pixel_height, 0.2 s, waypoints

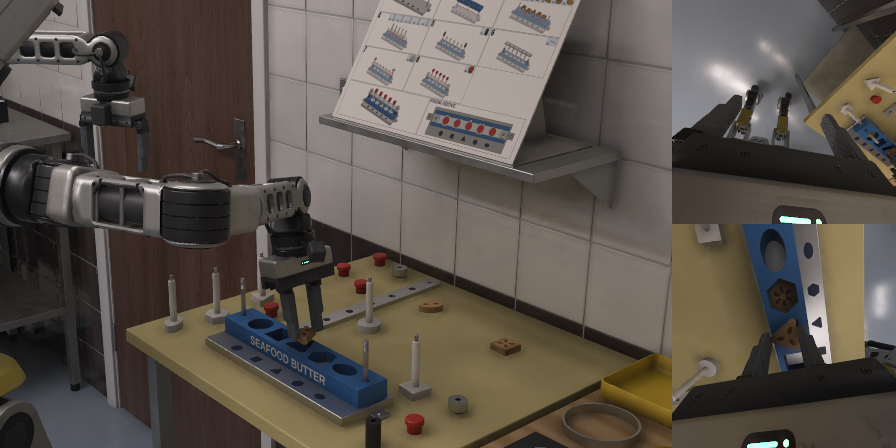R -46 680 1497, 13 98 -15, -76 1 -65, 36. L -405 509 1856, 0 100 0, 91 0 -42, 110. Base. Camera 757, 0 32 95, 100 0 0

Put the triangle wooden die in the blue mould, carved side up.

R302330070500501500464 L115160248
